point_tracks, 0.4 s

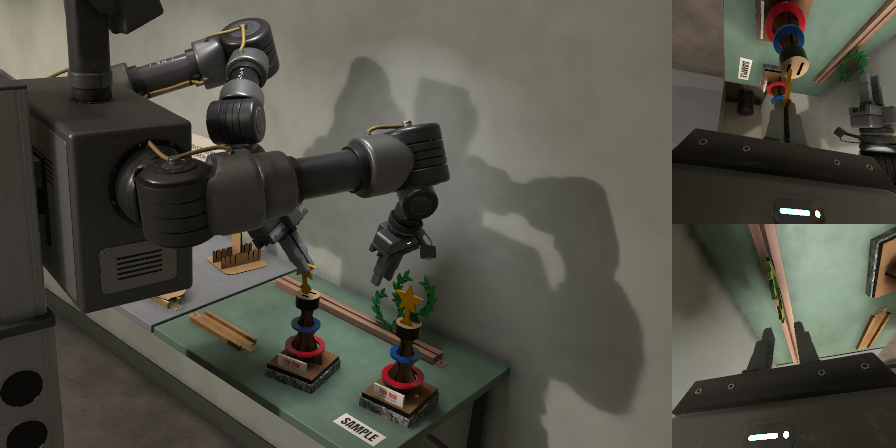R 97 109 1576, -28 79 54, -67 24 -70, 29. L -56 72 1358, 50 83 25, 49 -51 71, 4. Base. Camera 817, 6 -93 -37
0: (400.6, 230.1, 1.512)
1: (388.9, 272.3, 1.593)
2: (374.1, 278.9, 1.559)
10: (268.9, 207.1, 1.328)
11: (307.1, 259.5, 1.366)
12: (300.2, 266.8, 1.349)
base: (0.000, 0.000, 0.000)

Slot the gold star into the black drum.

0: (400.6, 230.1, 1.512)
1: (388.9, 272.3, 1.594)
2: (374.1, 279.0, 1.559)
10: (268.9, 209.0, 1.331)
11: (306.5, 261.8, 1.368)
12: (300.7, 267.8, 1.354)
